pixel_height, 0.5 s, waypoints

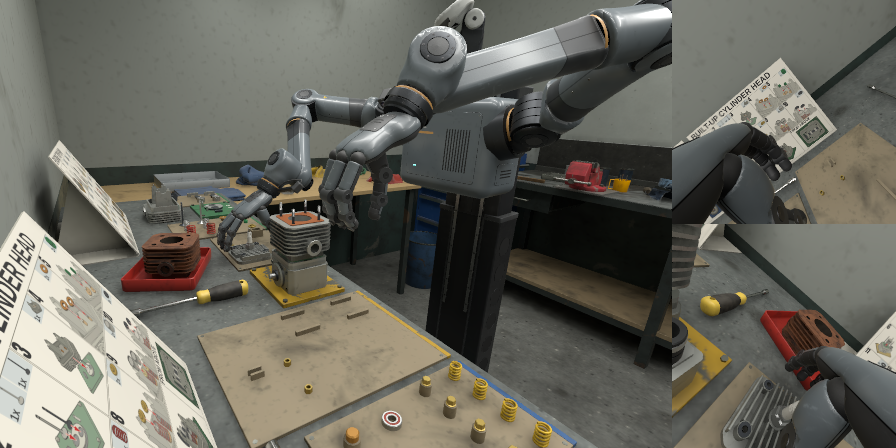R -212 340 911, 0 100 1, -82 0 -57, 96, tips 17 -21 117, 30 115 118, 6 116 120, -19 115 116. L 33 132 484, 0 100 0, 84 0 55, 44, tips 17 -16 123, 26 -77 125, 6 -76 124, -15 -77 121. Base. Camera 379, 1 29 96, 100 -4 0

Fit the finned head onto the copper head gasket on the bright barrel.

R250251014500501499500t500501501i500498501m500499500r500499501 L356211247500500500501t500500500i500500500m500500500r500500500
